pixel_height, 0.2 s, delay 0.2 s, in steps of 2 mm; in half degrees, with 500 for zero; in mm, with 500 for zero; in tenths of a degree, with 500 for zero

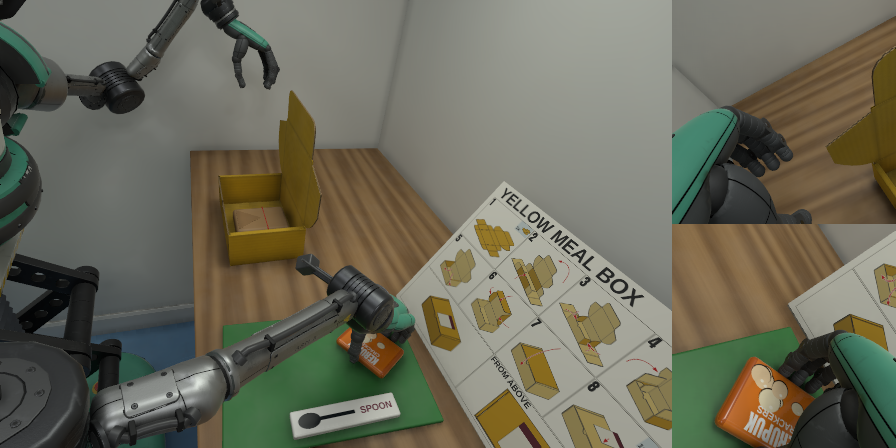R 127 524 405, 0 100 -1, 64 1 77, 65, tips 15 6 124, 21 86 125, 4 87 125, -13 86 122, -28 82 109. L -160 277 937, 7 98 -20, -95 0 -32, 45, tips 15 -16 124, 21 -77 125, 4 -77 125, -13 -77 122, -27 -79 109. Base. Camera 1350, 8 58 81, 99 -13 0

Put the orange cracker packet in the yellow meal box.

R369318439500506500485t500516499i500490500m500495500r500498500l500500500 L254082537500500500499t501500500i500500500m499500500r500500500l500500500 B500500500
